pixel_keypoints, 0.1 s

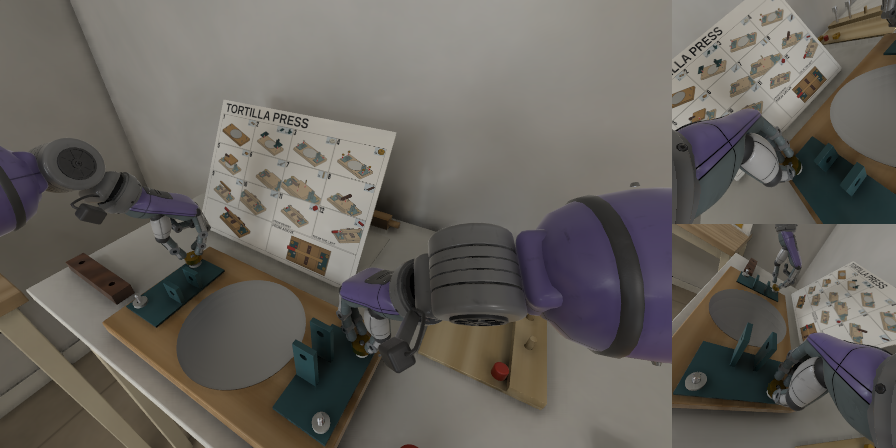R 39 157 422, 1 81 58, -60 -46 65, 13, tips 15 34 125, 24 63 126, 6 61 125, -10 40 66. L -275 47 568, -1 81 59, -75 38 -54, 12, tips 15 -33 125, 24 -60 126, 6 -60 125, -10 -40 66. Base. Camera 447, 0 -81 -59

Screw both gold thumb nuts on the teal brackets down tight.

R531578507535677516518660499t499500500i499497499m500499500r500500500 L333456505344547498362531511t500500500i500501500m500499500r500500500 B500500500
